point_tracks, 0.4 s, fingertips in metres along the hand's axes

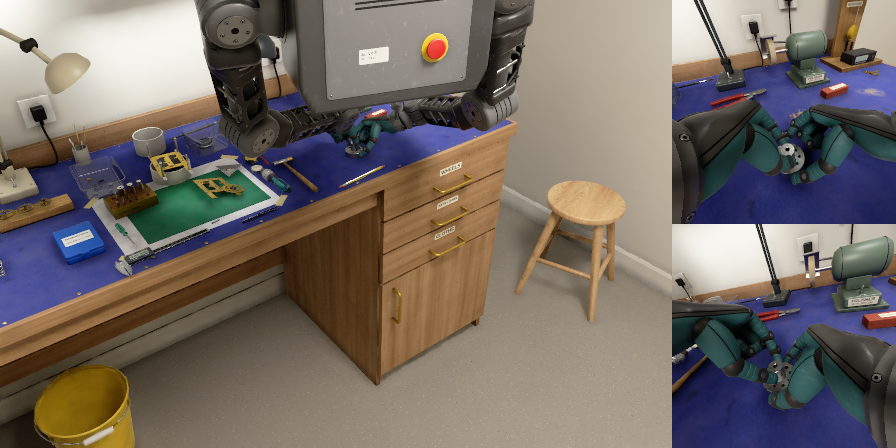R 59 -223 1782, -59 80 12, -51 -48 71, 33, tips 15 14 124, 15 78 125, 6 45 63, -10 43 56. L 50 -236 1764, 42 58 70, 55 46 -70, 7, tips 17 -32 124, 17 -63 125, 6 -45 62, -10 -43 55. Base. Camera 857, -3 -82 -57
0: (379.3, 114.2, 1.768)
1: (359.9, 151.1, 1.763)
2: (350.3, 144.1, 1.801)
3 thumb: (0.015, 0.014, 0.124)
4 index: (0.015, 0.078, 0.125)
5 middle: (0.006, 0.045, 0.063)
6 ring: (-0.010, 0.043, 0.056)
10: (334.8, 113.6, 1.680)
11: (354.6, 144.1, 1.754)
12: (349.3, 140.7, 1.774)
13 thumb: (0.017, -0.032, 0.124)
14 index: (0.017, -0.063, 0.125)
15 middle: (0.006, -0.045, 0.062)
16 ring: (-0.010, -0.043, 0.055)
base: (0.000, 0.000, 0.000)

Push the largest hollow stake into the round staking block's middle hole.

0: (379.4, 114.3, 1.768)
1: (361.0, 151.9, 1.759)
2: (349.3, 143.4, 1.805)
3 thumb: (0.015, 0.005, 0.124)
4 index: (0.015, 0.088, 0.125)
5 middle: (0.006, 0.044, 0.069)
6 ring: (-0.010, 0.042, 0.061)
10: (334.8, 113.8, 1.680)
11: (355.8, 145.1, 1.750)
12: (348.2, 140.2, 1.778)
13 thumb: (0.016, -0.023, 0.124)
14 index: (0.016, -0.071, 0.125)
15 middle: (0.006, -0.044, 0.069)
16 ring: (-0.010, -0.041, 0.062)
